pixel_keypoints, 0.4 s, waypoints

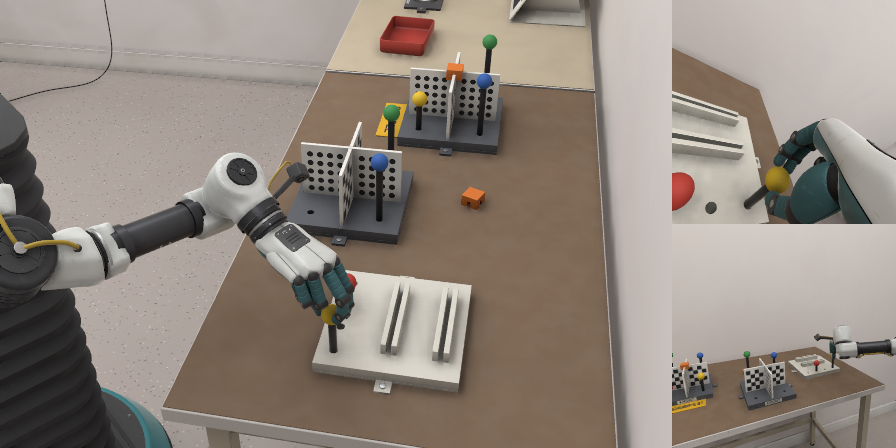R -8 121 1175, 27 88 38, 69 10 -72, 27, tips 15 25 124, 23 67 125, 7 66 126, -10 40 66, -21 39 60. Base. Camera 901, -3 -80 -60

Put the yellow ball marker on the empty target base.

R469514500487624495501628506t500500500i500492500m500498500r500500500l500500499 B500500500
